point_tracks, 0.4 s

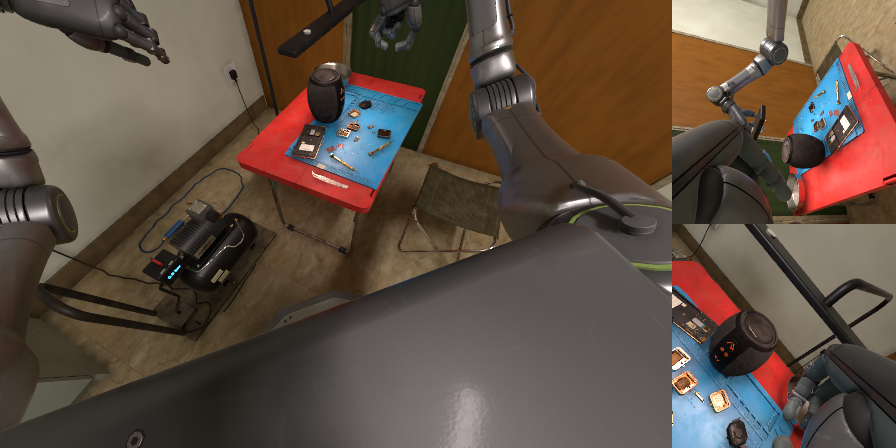R 155 -488 630, 3 36 93, -96 -24 12, 7, tips 20 38 128, 21 74 130, 7 51 88, -12 48 78, -25 46 71. L -370 -333 448, 10 -16 98, -99 4 11, 11, tips 18 -35 148, 18 -77 150, 7 -52 88, -12 -48 78, -26 -46 71. Camera 474, 0 -52 -85
0: (400.5, -6.9, 0.518)
1: (394.8, 50.1, 0.628)
2: (385.3, 48.8, 0.631)
3: (0.020, 0.038, 0.128)
4: (0.021, 0.074, 0.130)
5: (0.007, 0.051, 0.088)
6: (-0.012, 0.048, 0.078)
7: (-0.025, 0.046, 0.071)
10: (75.9, 10.7, 0.330)
11: (143.0, 57.6, 0.450)
12: (157.1, 55.8, 0.447)
13: (0.018, -0.035, 0.148)
14: (0.018, -0.077, 0.150)
15: (0.007, -0.052, 0.088)
16: (-0.012, -0.048, 0.078)
17: (-0.026, -0.046, 0.071)

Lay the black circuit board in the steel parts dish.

0: (404.1, -14.0, 0.512)
1: (399.1, 44.0, 0.624)
2: (386.0, 41.0, 0.629)
3: (0.020, 0.029, 0.129)
4: (0.020, 0.083, 0.130)
5: (0.007, 0.052, 0.088)
6: (-0.012, 0.047, 0.078)
7: (-0.025, 0.046, 0.070)
10: (75.6, 10.8, 0.330)
11: (142.8, 57.6, 0.450)
12: (156.9, 55.8, 0.446)
16: (-0.012, -0.049, 0.078)
17: (-0.025, -0.047, 0.070)
